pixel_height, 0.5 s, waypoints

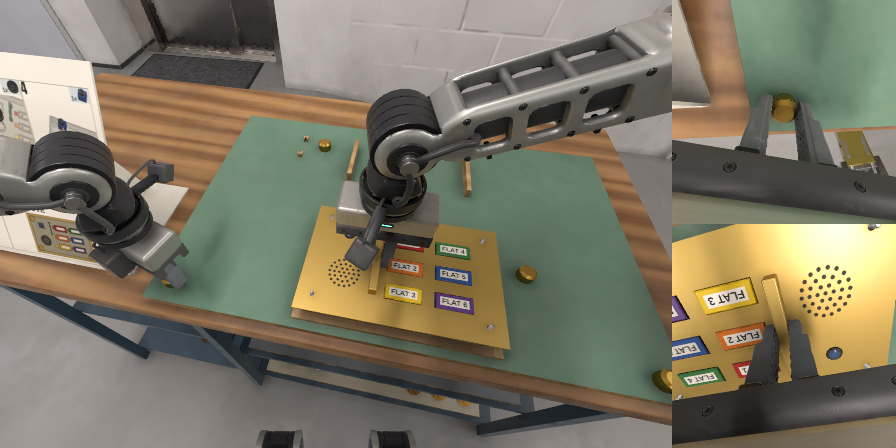R 59 386 230, 0 100 0, -98 0 19, 12. L -248 420 219, 0 100 0, 89 0 -46, 24. Base. Head 0 53. Camera 450, 0 80 60, 100 0 0

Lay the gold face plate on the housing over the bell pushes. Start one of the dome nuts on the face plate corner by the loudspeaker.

R376256062500500500510 L168274030500500500476 B500500500
